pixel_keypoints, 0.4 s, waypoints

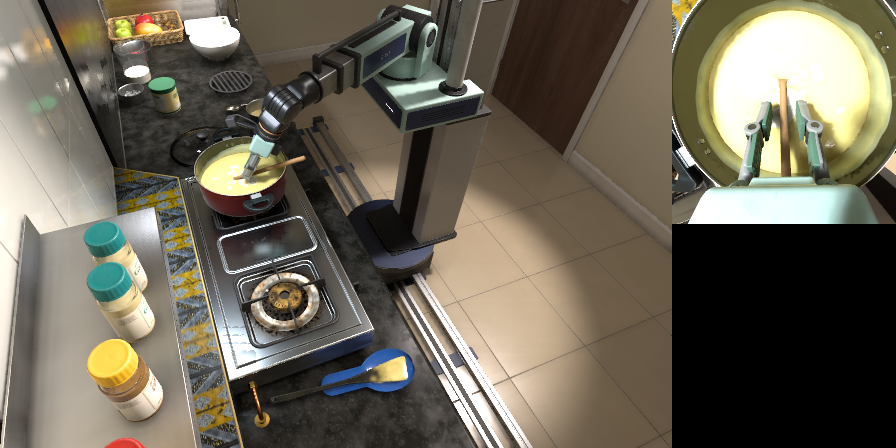R -238 -147 1216, -48 62 62, 5 -69 72, 30. Base. Camera 996, 1 -68 -73

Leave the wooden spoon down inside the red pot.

R443334445417393442423370454 B500500500
